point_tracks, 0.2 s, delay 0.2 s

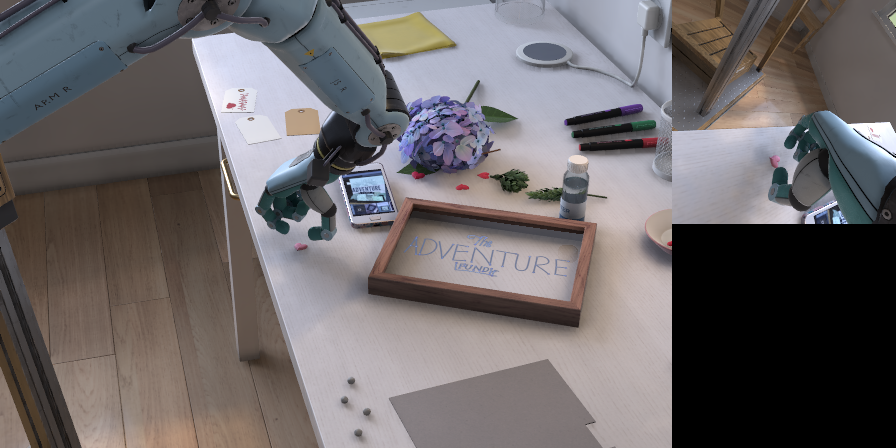R -47 17 1491, 8 82 57, -90 -19 40, 16, tips 17 25 106, 17 69 108, 6 44 74, -10 41 66, -21 39 59. Camera 842, -2 -84 -55
0: (290.1, 158.8, 1.423)
1: (311.5, 238.3, 1.484)
2: (287.4, 233.2, 1.498)
3: (0.017, 0.025, 0.106)
4: (0.017, 0.069, 0.108)
5: (0.006, 0.044, 0.074)
6: (-0.010, 0.041, 0.066)
7: (-0.021, 0.039, 0.059)

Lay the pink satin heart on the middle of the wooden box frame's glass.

0: (297.0, 174.5, 1.440)
1: (312.6, 255.0, 1.498)
2: (289.2, 248.2, 1.513)
5: (0.007, 0.044, 0.074)
